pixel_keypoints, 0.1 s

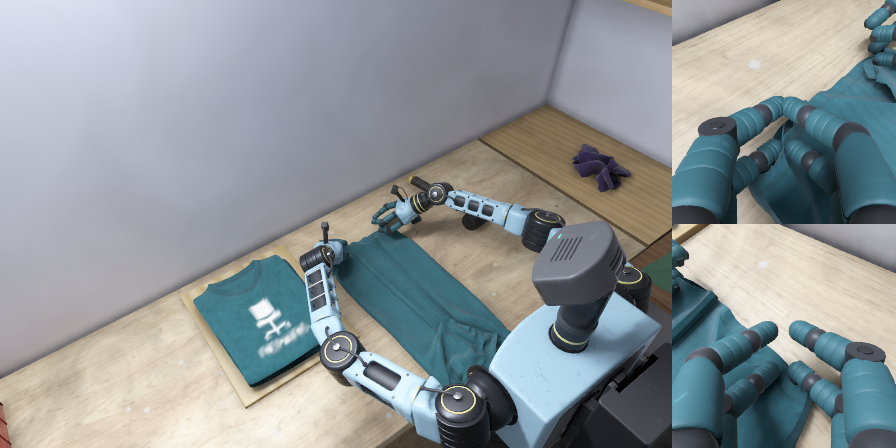R 136 -3 1599, -76 38 52, 22 -60 77, 7, tips 18 -12 131, 19 11 131, -19 11 131, -19 -12 131. L -1 71 1528, 23 -12 97, 97 -1 -23, 0, tips 19 4 131, 19 -5 132, -19 -7 128, -19 9 129. Base. Camera 2049, -5 -71 -71

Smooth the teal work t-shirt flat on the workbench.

R574471498541500495543488501t500494500i500507500m500507500r500494500 L489542496502533497496533497t500476485i500537471m500528482r500472481 B500500500
